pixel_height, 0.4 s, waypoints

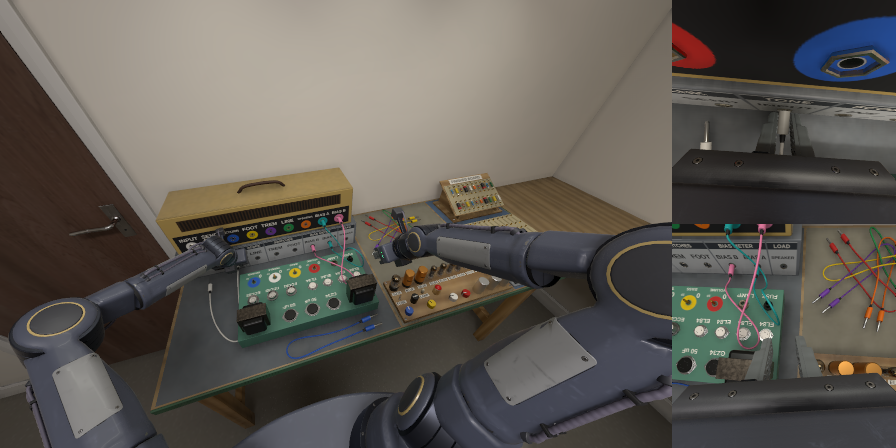R 142 521 460, -26 80 54, 91 0 42, 28. L -375 677 542, -14 87 47, 96 0 29, 15. Base. Head -16 41. Camera 726, 0 66 75, 100 0 0

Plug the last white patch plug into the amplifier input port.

R381252205 L237263049501500500514 B500500500 E501500
